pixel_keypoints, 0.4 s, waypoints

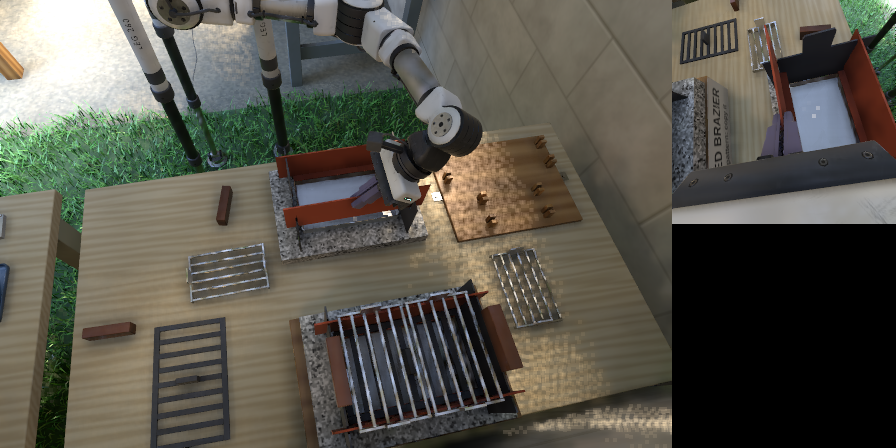R 43 -45 759, -63 44 64, -20 -89 41, 3. Base. Camera 824, 3 -43 -90

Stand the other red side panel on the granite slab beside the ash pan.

R567418511522472511520461508 B500500500
